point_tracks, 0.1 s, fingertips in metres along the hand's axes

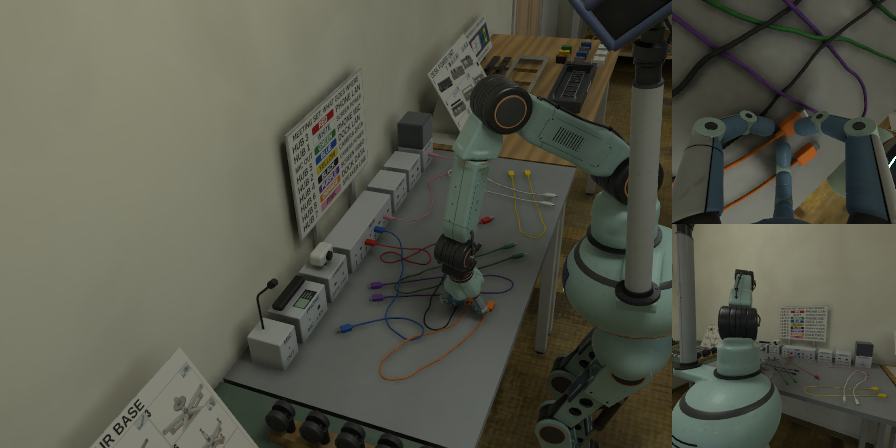R 339 197 1764, 28 54 79, 96 -24 -17, 25, tips 0 -20 133, 18 11 133, -18 10 132. Base. Camera 1977, -9 -83 -55
0: (461.8, 277.8, 1.669)
1: (459.4, 302.2, 1.768)
2: (476.9, 298.3, 1.760)
3 thumb: (0.000, -0.020, 0.133)
4 index: (0.018, 0.011, 0.133)
5 middle: (-0.018, 0.010, 0.132)
base: (0.000, 0.000, 0.000)

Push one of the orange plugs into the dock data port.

0: (462.0, 279.9, 1.673)
1: (460.6, 303.8, 1.772)
2: (475.8, 300.4, 1.766)
3 thumb: (0.000, -0.016, 0.133)
4 index: (0.014, 0.008, 0.133)
5 middle: (-0.014, 0.008, 0.132)
